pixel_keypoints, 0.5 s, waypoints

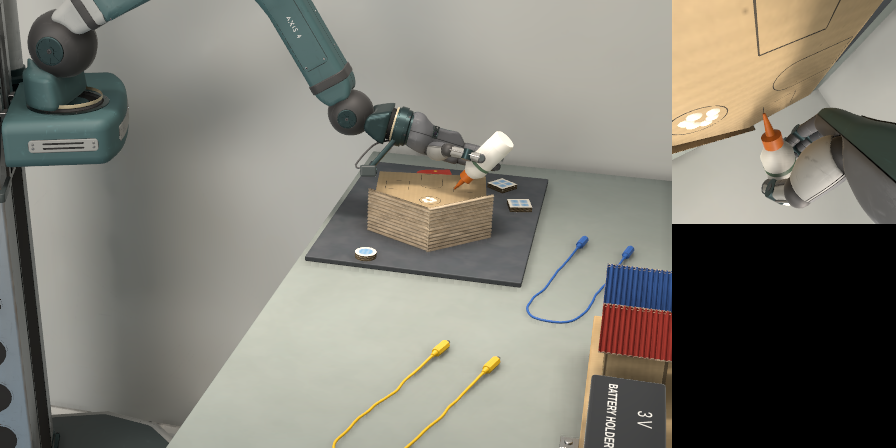R 240 -102 1792, 70 26 -66, 66 11 74, 30, tips 15 24 124, 21 68 125, 4 70 125. Base. Camera 762, 1 -92 -40

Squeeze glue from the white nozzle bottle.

R598379512650399518662403512t500511498i500494499m500496499 B501500500
